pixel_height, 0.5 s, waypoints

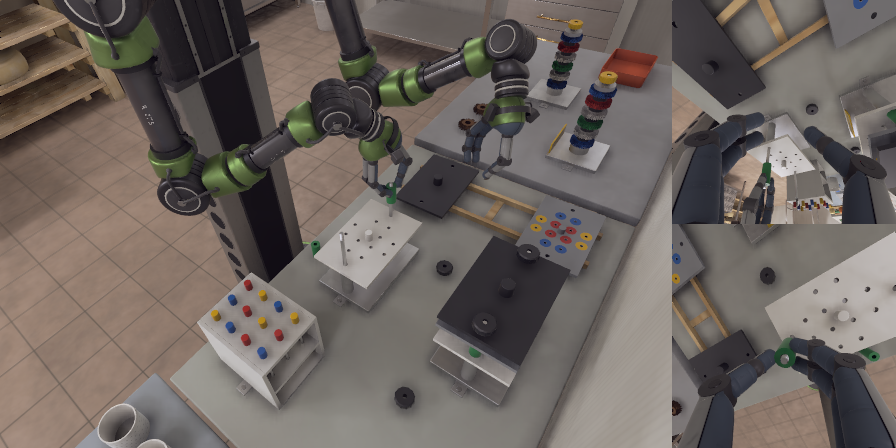R 64 606 668, 19 98 -7, -87 14 -48, 13, tips 0 -16 145, 12 14 146, -12 14 146. L 254 588 697, -29 95 -11, 29 -2 -96, 43, tips 0 31 145, 12 -30 147, -12 -30 146. Base. Camera 800, -6 73 68, 100 9 0

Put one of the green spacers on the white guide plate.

R390200147500500500487t500505499i500494498m500495499 L479163212500500500501t500500500i500500500m500500501 B500500500
